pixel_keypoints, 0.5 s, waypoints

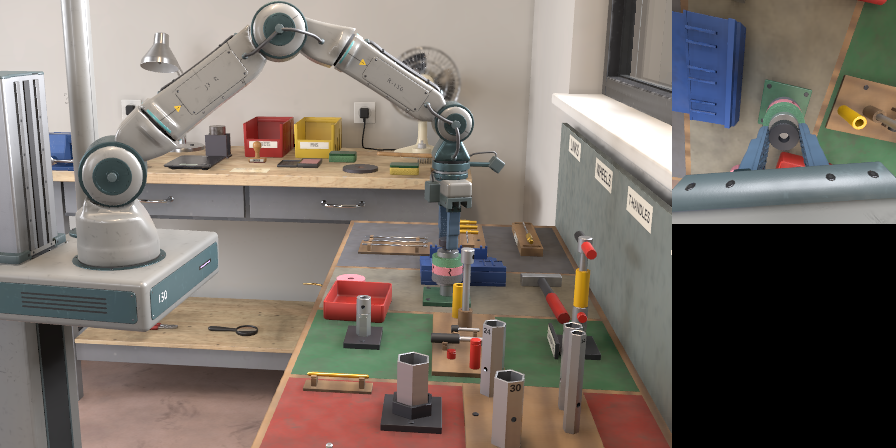R 212 31 1549, 0 97 24, 19 23 -95, 35. Base. Camera 522, 0 -97 -24

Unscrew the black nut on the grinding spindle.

R613430500598521487622524514 B500500500
